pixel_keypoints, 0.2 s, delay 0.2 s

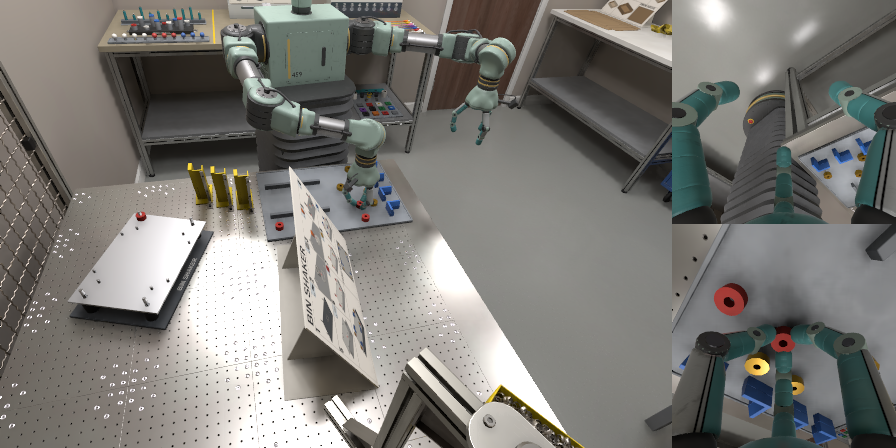R 74 -66 1154, -6 72 69, -45 -63 63, 18, tips 0 -18 145, 14 8 145, -15 8 145. L 440 -299 1208, -5 72 69, 16 69 -71, 94, tips 0 55 146, 47 -27 147, -47 -27 147. Base. Camera 767, 6 -72 -69

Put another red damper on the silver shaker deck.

R524415488522466493518460485t500509496i488493493m512493493 L645308500640374503627349497i501500500m500500499 B500500500
